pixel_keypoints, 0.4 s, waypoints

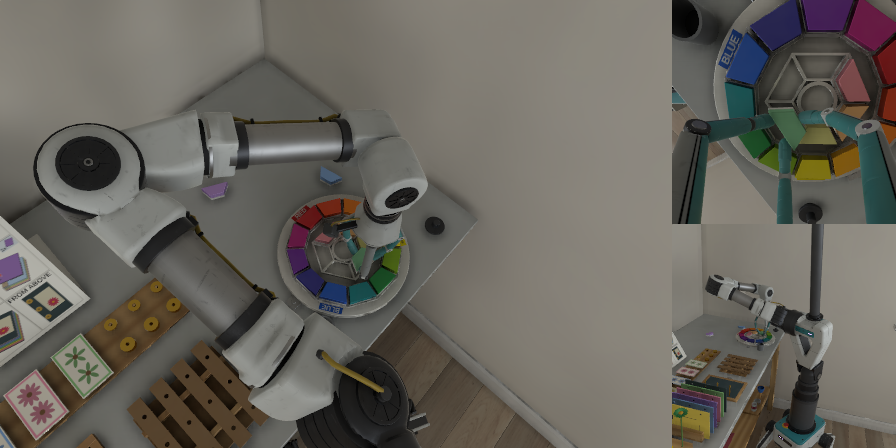R 56 69 835, -7 46 89, 21 -86 46, 30, tips 0 -19 199, 22 13 201, -17 11 199. Base. Camera 818, 7 -46 -88

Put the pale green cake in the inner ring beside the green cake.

R536519522525569524529545515t500503499i491495498m505500499 B500500500
